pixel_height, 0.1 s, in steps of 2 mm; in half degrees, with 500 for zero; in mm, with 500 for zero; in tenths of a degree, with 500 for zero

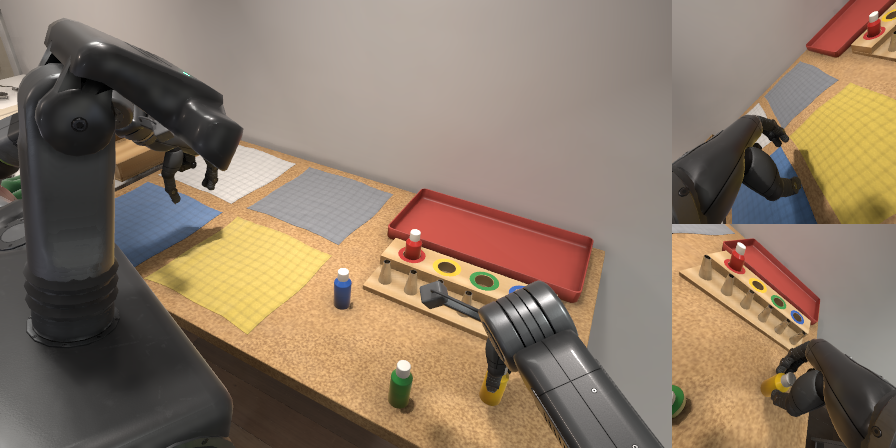R 239 527 417, 0 100 0, 54 0 84, 23, tips 15 28 124, 23 65 125, 6 66 125, -10 40 62, -21 39 56. L -255 441 754, -1 100 0, -64 0 -77, 56, tips 15 -12 124, 24 -82 125, 7 -83 125, -10 -40 66, -22 -40 59. Base. Camera 1380, 2 56 83, 100 -3 0

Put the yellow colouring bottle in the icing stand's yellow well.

R496373426500500500485t501514496i499495498m500493498r500500497l500500498 L191188469500500500501t500500500i500500500m500500500r500500500l500500499
